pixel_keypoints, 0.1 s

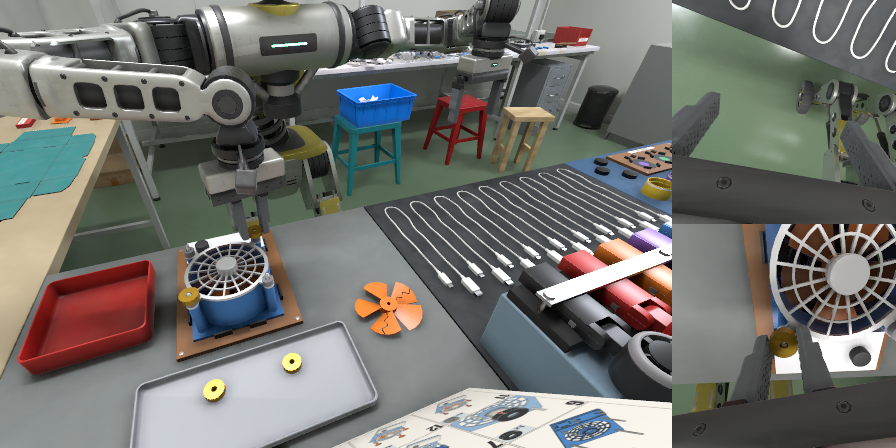R -134 7 533, -1 80 61, -86 31 -42, 24. L 318 -259 760, 0 80 60, -88 28 -38, 110. Base. Camera 1223, 0 -80 -60

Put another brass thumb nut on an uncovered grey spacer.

R405405500423504483412505516 L649248500 B500500500
